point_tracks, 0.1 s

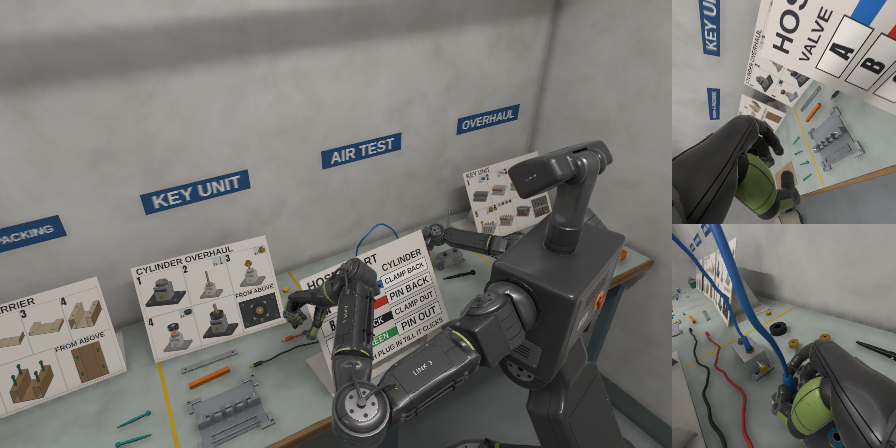R 197 183 1588, -37 91 -20, -87 -27 41, 0, tips 20 40 103, 19 60 107, 6 46 63, -10 43 56, -22 42 51. L -90 257 1036, -40 91 9, 64 35 -68, 12, tips 18 -28 106, 17 -66 108, 6 -43 74, -10 -40 66, -21 -39 60. Base. Camera 1055, -5 -85 -52
0: (401.3, 243.2, 1.612)
1: (392.5, 274.8, 1.584)
2: (387.4, 273.0, 1.592)
3: (0.020, 0.040, 0.103)
4: (0.019, 0.060, 0.107)
5: (0.006, 0.046, 0.063)
6: (-0.010, 0.043, 0.056)
7: (-0.022, 0.042, 0.051)
10: (317.0, 286.5, 1.026)
11: (300.6, 336.2, 1.025)
12: (292.7, 329.2, 1.047)
13: (0.018, -0.028, 0.106)
14: (0.017, -0.066, 0.108)
15: (0.006, -0.043, 0.074)
16: (-0.010, -0.040, 0.066)
17: (-0.021, -0.039, 0.060)
base: (0.000, 0.000, 0.000)

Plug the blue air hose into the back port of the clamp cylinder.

0: (402.5, 245.0, 1.619)
1: (394.0, 276.5, 1.591)
2: (388.8, 274.8, 1.599)
3: (0.021, 0.058, 0.092)
4: (0.022, 0.040, 0.095)
5: (0.006, 0.046, 0.062)
6: (-0.011, 0.044, 0.056)
7: (-0.021, 0.042, 0.050)
10: (317.1, 286.4, 1.026)
11: (300.6, 336.0, 1.025)
12: (292.7, 329.0, 1.047)
13: (0.018, -0.028, 0.107)
17: (-0.021, -0.039, 0.059)
